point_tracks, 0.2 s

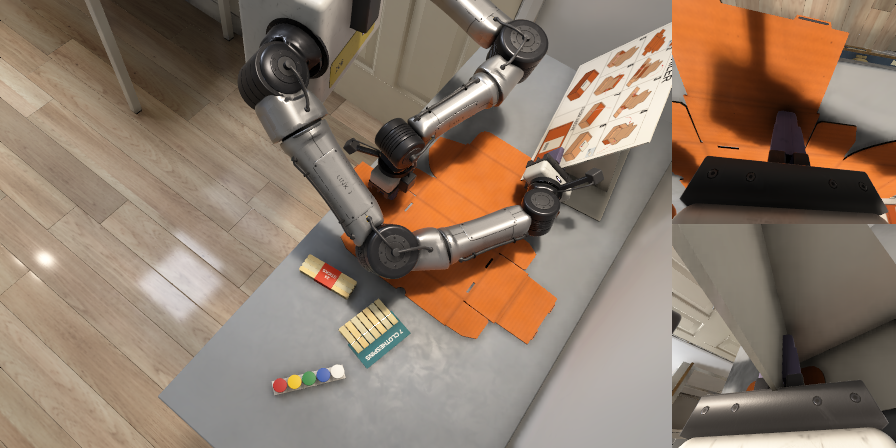R 482 -147 1197, 44 -72 54, 71 65 28, 3. L 115 -73 1201, -4 47 88, 64 -66 38, 0. Base. Camera 1893, 6 -47 -88
0: (542.7, 193.5, 1.131)
1: (552.4, 152.2, 1.193)
2: (558.7, 159.3, 1.200)
10: (394.9, 158.3, 1.095)
11: (390.1, 186.6, 1.204)
12: (384.6, 192.5, 1.197)
base: (0.000, 0.000, 0.000)

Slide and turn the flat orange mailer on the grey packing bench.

0: (546.7, 192.3, 1.139)
1: (555.5, 151.9, 1.203)
2: (560.8, 158.1, 1.209)
10: (390.6, 160.6, 1.110)
11: (385.3, 188.4, 1.219)
12: (379.9, 194.2, 1.212)
